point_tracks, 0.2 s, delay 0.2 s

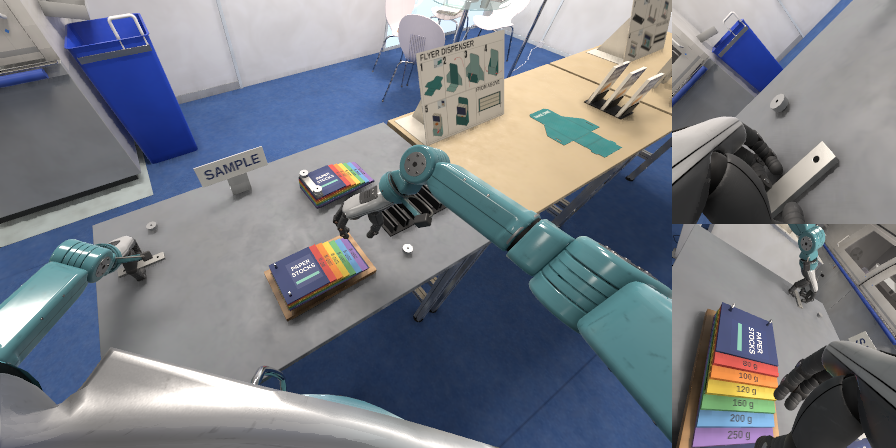R 51 21 637, 0 61 79, -100 -7 5, 39, tips 15 20 124, 21 74 126, 4 74 125. L -505 109 722, 0 61 79, 50 68 -53, 20, tips 17 -22 106, 17 -71 108, 6 -44 74. Base. Camera 636, 0 -61 -79
0: (361.1, 196.4, 0.542)
1: (370.0, 233.1, 0.636)
2: (344.3, 231.2, 0.639)
3: (0.015, 0.020, 0.124)
4: (0.021, 0.074, 0.126)
5: (0.004, 0.074, 0.125)
10: (112.5, 239.0, 0.627)
11: (142.9, 270.8, 0.712)
12: (140.9, 259.2, 0.733)
13: (0.017, -0.022, 0.106)
14: (0.017, -0.071, 0.108)
15: (0.006, -0.044, 0.074)
base: (0.000, 0.000, 0.000)

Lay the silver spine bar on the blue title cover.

0: (361.1, 196.3, 0.543)
1: (370.1, 233.0, 0.636)
2: (344.2, 231.1, 0.639)
5: (0.004, 0.075, 0.126)
10: (112.9, 239.3, 0.628)
11: (142.9, 269.3, 0.716)
12: (141.4, 261.1, 0.731)
13: (0.017, -0.032, 0.104)
14: (0.018, -0.062, 0.106)
15: (0.006, -0.044, 0.071)
